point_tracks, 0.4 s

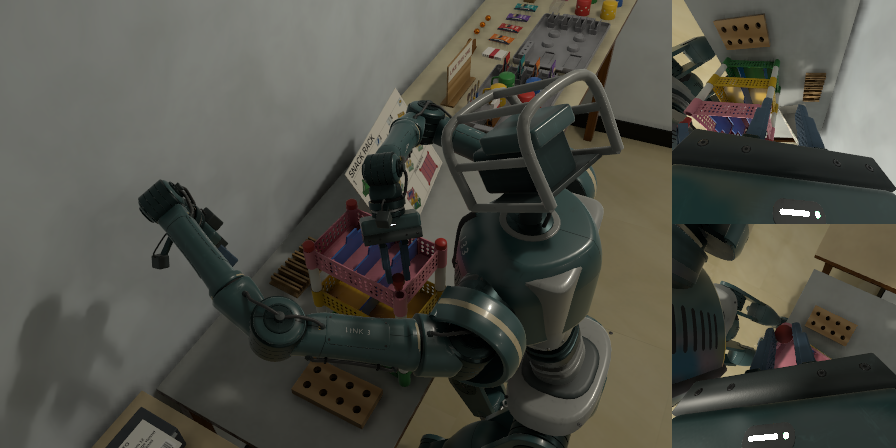R 120 99 1193, 16 96 22, -99 17 -2, 23. L -220 60 1221, 38 47 80, -64 -49 59, 34. Base. Camera 1291, -10 -71 -70
0: (387.9, 214.4, 1.167)
1: (407.7, 272.2, 1.193)
2: (385.7, 276.0, 1.192)
10: (189.8, 225.1, 1.126)
11: (217.0, 246.4, 1.237)
12: (231.3, 260.6, 1.205)
base: (0.000, 0.000, 0.000)

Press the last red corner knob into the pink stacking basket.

0: (388.9, 222.4, 1.173)
1: (402.7, 280.8, 1.199)
2: (392.6, 282.6, 1.198)
10: (189.8, 225.1, 1.126)
11: (217.1, 246.4, 1.237)
12: (231.4, 260.5, 1.205)
